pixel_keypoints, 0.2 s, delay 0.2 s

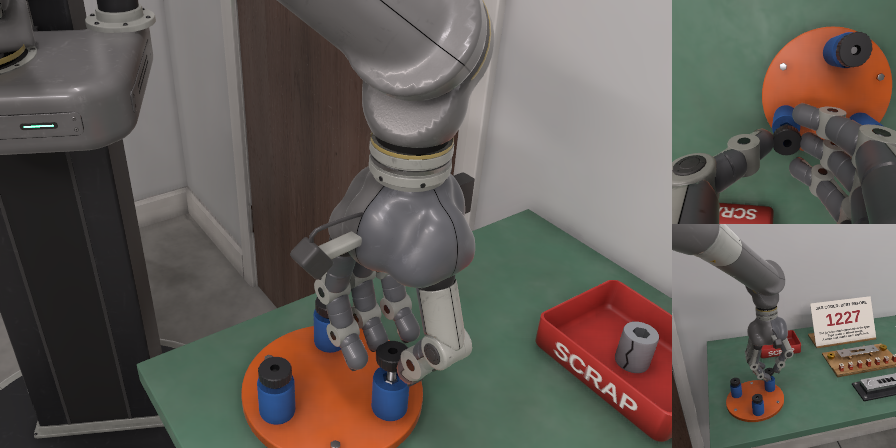R 52 107 603, -1 83 56, -58 -46 68, 25, tips 0 -22 175, 30 16 176, 0 26 179, -30 17 177. Base. Camera 1315, 1 -83 -56

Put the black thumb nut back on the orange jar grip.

R566526508568707516547677499t500506497i500500500m500490498r500500500 B500500500
